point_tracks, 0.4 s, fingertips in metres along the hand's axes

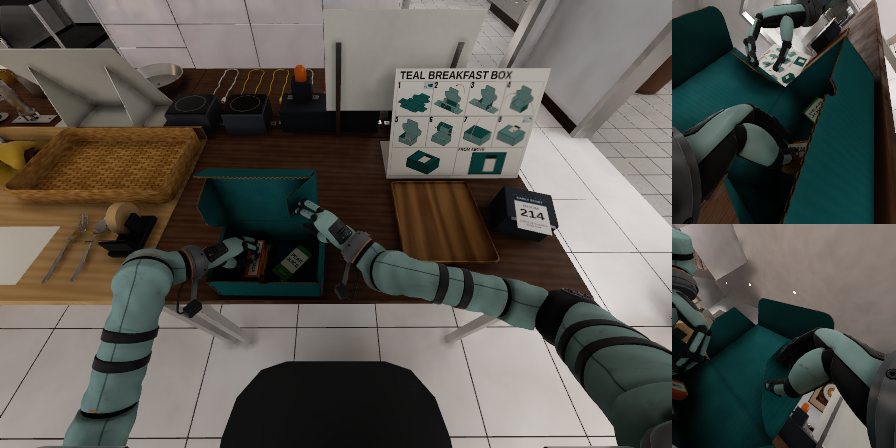R -69 -10 516, -68 -18 71, -37 -75 -55, 27, tips 13 20 105, 18 59 105, 3 59 105. L -195 78 572, 27 32 91, -66 75 -6, 6, tips 14 -31 104, 18 -49 105, 3 -49 105. Base. Head 0 47. Camera 1351, 0 -57 -82
0: (342.3, 229.8, 0.431)
1: (306.9, 226.4, 0.529)
2: (297.1, 209.4, 0.504)
3 thumb: (0.013, 0.020, 0.105)
4 index: (0.018, 0.059, 0.105)
5 middle: (0.003, 0.059, 0.105)
10: (213.7, 244.2, 0.463)
11: (247.1, 260.8, 0.571)
12: (254.8, 252.4, 0.573)
13 thumb: (0.014, -0.031, 0.104)
14 index: (0.018, -0.049, 0.105)
15 middle: (0.003, -0.049, 0.105)
base: (0.000, 0.000, 0.000)
head: (0.000, 0.827)

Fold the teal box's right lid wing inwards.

0: (372.4, 228.4, 0.433)
1: (325.9, 232.1, 0.521)
2: (315.5, 216.8, 0.493)
5 middle: (0.003, 0.059, 0.106)
10: (215.6, 246.0, 0.470)
11: (245.0, 265.5, 0.577)
12: (258.7, 250.6, 0.580)
13 thumb: (0.012, -0.010, 0.107)
15 middle: (0.003, -0.048, 0.105)
